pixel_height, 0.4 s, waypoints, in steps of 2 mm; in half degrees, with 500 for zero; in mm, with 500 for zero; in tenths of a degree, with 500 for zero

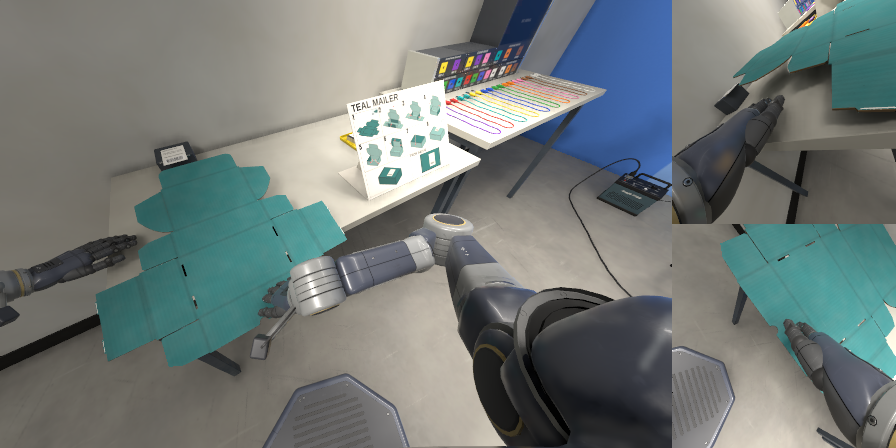R -83 521 174, 18 97 -14, -77 23 60, 30, tips 55 104 74, 27 143 97, 4 155 101, -18 145 97, -40 123 85. L -597 539 297, 15 95 26, -44 30 -85, 30, tips 55 -104 75, 27 -143 97, 4 -153 102, -17 -144 97, -40 -123 85. Base. Camera 1296, 0 74 67, 100 0 0

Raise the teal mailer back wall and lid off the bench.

R298321386500500500499t501500500i500500500m501499501r500499501 L133262370509505497501t500500500m500500500 B500500500
